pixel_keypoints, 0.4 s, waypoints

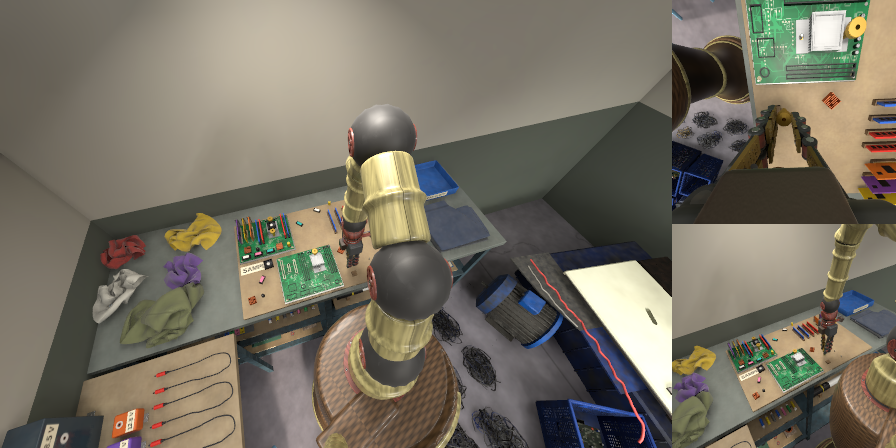R 61 149 1036, 1 58 81, -31 -77 56, 22. Base. Camera 1044, 0 -59 -81

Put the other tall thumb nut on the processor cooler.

R496529491498553500494550483
